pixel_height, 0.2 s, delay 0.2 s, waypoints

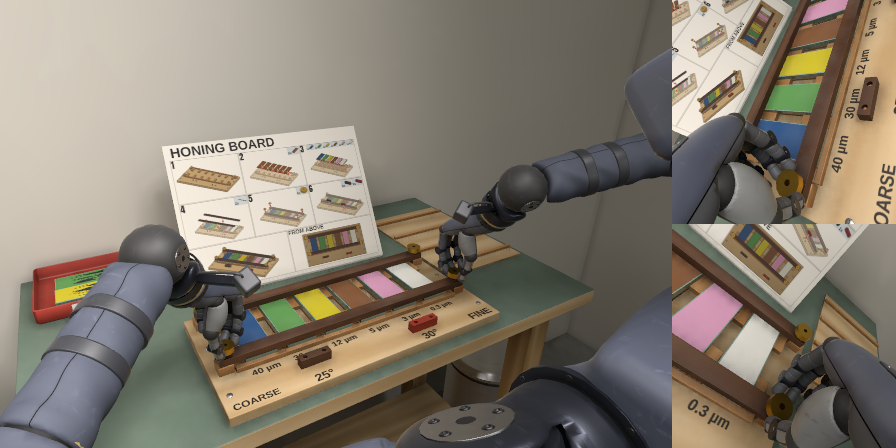R 225 449 783, 0 100 0, -50 0 87, 19, tips 15 29 124, 21 63 125, 4 64 126, -12 57 122, -27 59 109. L -157 449 564, 0 100 0, -26 0 -97, 20, tips 15 -28 124, 21 -63 126, 4 -63 125, -13 -57 122, -28 -58 110. Base. Camera 496, 0 41 91, 100 -1 0

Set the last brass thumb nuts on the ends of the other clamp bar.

R454269047500499500505t500497500i500503500m500503500r500504500l500504500 L225343048500500500505t500503500i500497500m500497500r500496500l500496500 B500500500
